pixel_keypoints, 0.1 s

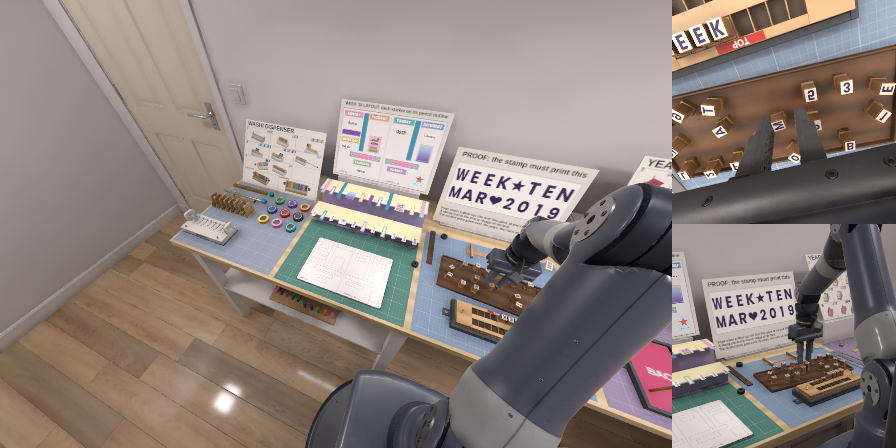R 485 177 684, 0 69 73, -93 -27 26, 24. Base. Camera 686, 0 -69 -72

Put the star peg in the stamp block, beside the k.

R675540530660573536646574517 B500500500
